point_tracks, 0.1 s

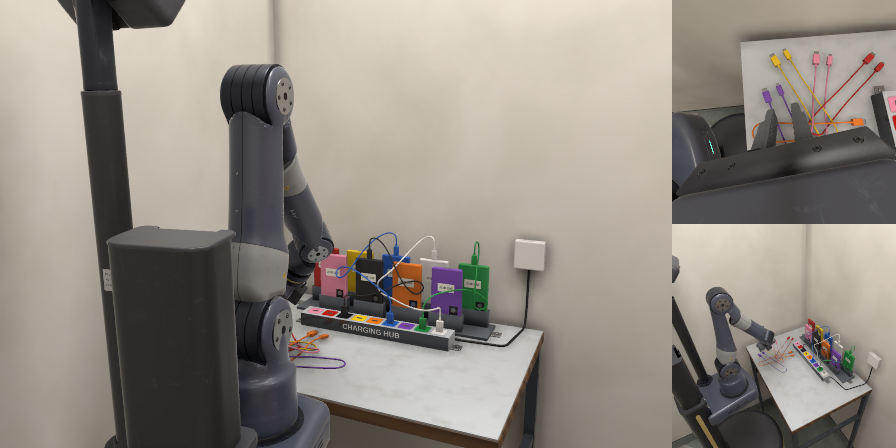R -152 191 1311, -48 71 51, 32 -41 86, 23. Base. Camera 590, -1 -97 -22
0: (288.5, 274.9, 1.249)
1: (259.4, 317.9, 1.293)
2: (267.8, 307.3, 1.329)
base: (0.000, 0.000, 0.000)

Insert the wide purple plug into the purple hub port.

0: (281.3, 289.3, 1.257)
1: (248.3, 333.2, 1.286)
2: (256.7, 324.4, 1.325)
